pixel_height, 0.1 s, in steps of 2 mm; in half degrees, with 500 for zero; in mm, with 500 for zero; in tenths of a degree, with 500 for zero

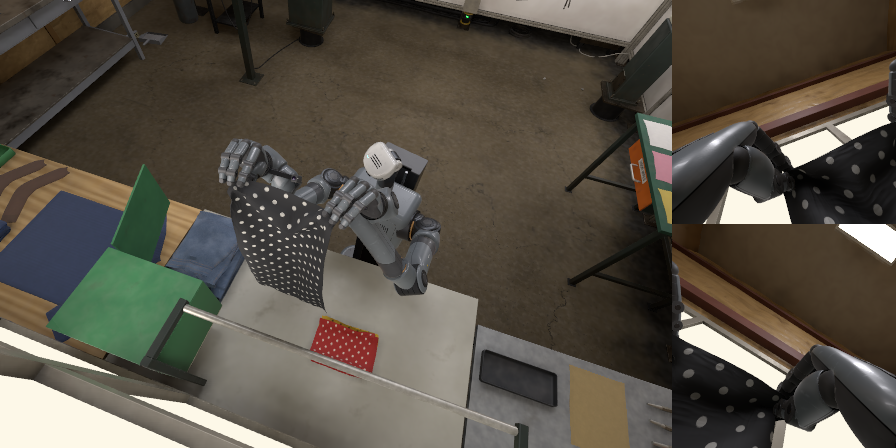R -159 506 393, -20 -20 -96, 4 -98 20, 0, tips 15 37 124, 24 49 124, 6 50 126, -13 47 121. L 17 507 323, -63 -19 -76, -12 98 -15, 0, tips 16 -40 124, 24 -52 125, 6 -50 126, -13 -47 121. Base. Camera 2290, 4 86 51, 100 -5 0

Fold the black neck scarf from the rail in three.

R246194872506502498500t508541477i498476486m500486492r500500500 L334229871506499496500t507458476i498525487m500515491r499499500
